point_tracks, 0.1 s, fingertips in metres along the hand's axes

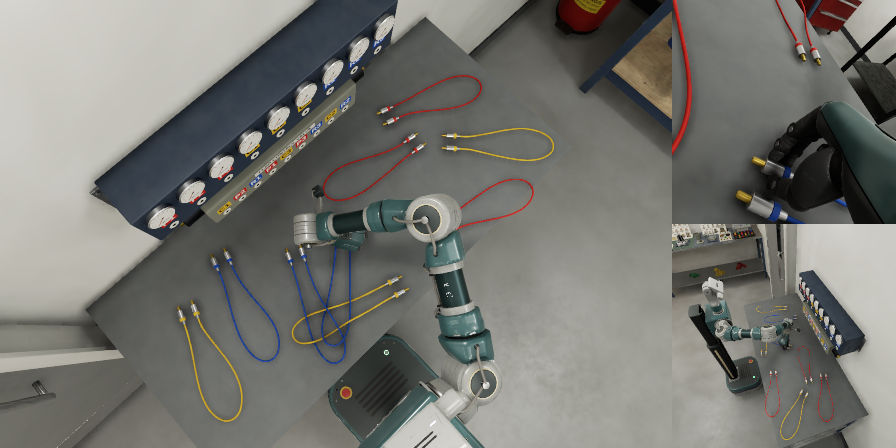R 43 26 1336, 3 12 99, 100 3 -4, 11, tips 14 30 124, 24 55 125, 6 56 124, -10 40 64, -21 39 58. Base. Camera 1322, 0 -22 -97
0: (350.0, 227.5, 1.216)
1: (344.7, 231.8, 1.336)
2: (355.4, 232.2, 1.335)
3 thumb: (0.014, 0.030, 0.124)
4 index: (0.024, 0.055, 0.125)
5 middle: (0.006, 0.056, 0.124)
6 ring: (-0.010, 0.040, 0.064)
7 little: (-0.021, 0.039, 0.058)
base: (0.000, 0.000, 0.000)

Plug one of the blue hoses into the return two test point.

0: (350.6, 227.7, 1.219)
1: (348.0, 232.3, 1.339)
2: (355.0, 232.5, 1.338)
3 thumb: (0.018, 0.062, 0.112)
4 index: (0.020, 0.040, 0.119)
5 middle: (0.005, 0.046, 0.119)
6 ring: (-0.010, 0.040, 0.061)
7 little: (-0.020, 0.040, 0.055)
